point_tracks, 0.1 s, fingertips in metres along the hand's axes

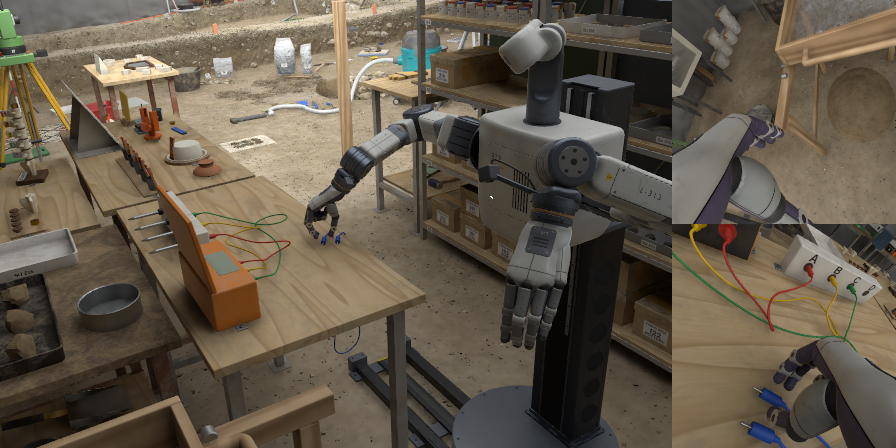R -35 25 1794, 7 93 35, -99 3 12, 26, tips 14 26 124, 24 67 126, 6 67 125, -10 40 66, -22 39 60. L 272 127 940, 8 83 56, 47 -52 71, 96, tips 15 12 123, 21 -106 124, 4 -106 125, -13 -107 122, -28 -104 102. Base. Camera 1600, -7 -91 -42
0: (319.2, 191.3, 1.752)
1: (330.5, 231.7, 1.792)
2: (314.3, 232.1, 1.797)
3 thumb: (0.014, 0.026, 0.124)
4 index: (0.024, 0.067, 0.126)
5 middle: (0.006, 0.067, 0.125)
6 ring: (-0.010, 0.040, 0.066)
7 little: (-0.022, 0.039, 0.060)
10: (527.8, 243.7, 0.873)
11: (530.4, 286.2, 0.981)
12: (509.1, 335.1, 0.899)
13 thumb: (0.015, 0.012, 0.123)
14 index: (0.021, -0.106, 0.124)
15 middle: (0.004, -0.106, 0.125)
16 ring: (-0.013, -0.107, 0.122)
17 little: (-0.028, -0.104, 0.102)
base: (0.000, 0.000, 0.000)

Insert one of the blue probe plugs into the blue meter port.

0: (319.6, 195.3, 1.757)
1: (330.8, 235.6, 1.797)
2: (314.7, 235.9, 1.802)
3 thumb: (0.015, 0.026, 0.124)
4 index: (0.024, 0.067, 0.125)
7 little: (-0.021, 0.039, 0.060)
10: (528.2, 243.6, 0.873)
11: (530.7, 286.0, 0.981)
12: (509.4, 335.0, 0.899)
